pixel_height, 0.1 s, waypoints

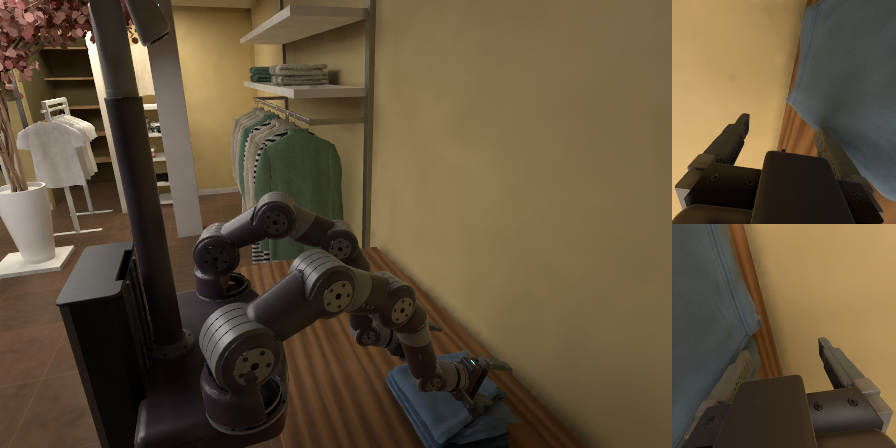R 396 737 784, 87 40 28, 38 -92 12, 94. L 263 739 948, 87 40 28, -38 91 -13, 94. Base. Camera 877, 0 36 93, 100 1 0

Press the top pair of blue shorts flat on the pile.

R494382140500500500500 L428342137499499500500 B500499500
